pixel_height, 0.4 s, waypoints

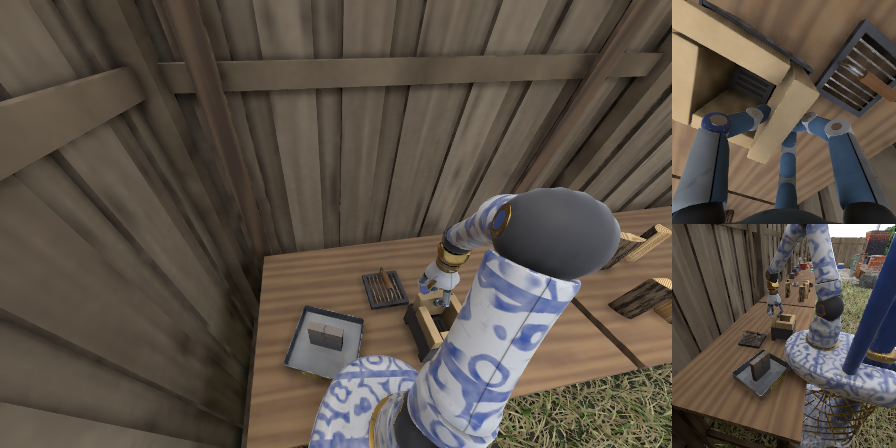R 309 648 377, 3 100 -2, -15 3 99, 16, tips 0 -25 146, 6 10 141, -5 10 141. Base. Camera 813, 0 67 74, 100 0 0

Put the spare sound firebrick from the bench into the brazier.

R429299135500500500485t500529485i483483484m516482484 B500500500
